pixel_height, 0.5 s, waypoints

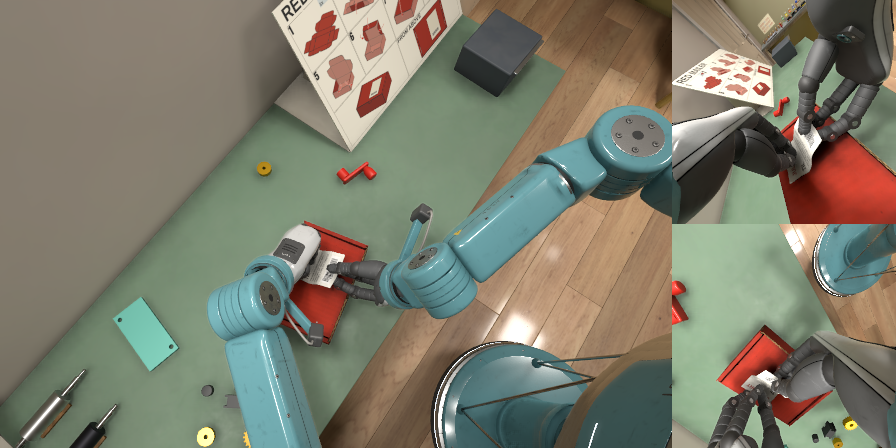R 1 688 150, -84 44 32, 37 89 -26, 0, tips 15 40 124, 21 50 125, 3 52 124. L -51 703 170, 1 100 4, -36 4 -93, 0, tips 15 -43 123, 22 -52 125, 5 -52 125. Base. Camera 770, 0 95 32, 100 0 0

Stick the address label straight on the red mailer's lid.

R336270082500500500500t502515495i499491496m501493496 L305262055499500500500t503475489i497518492m500507496 B500500500
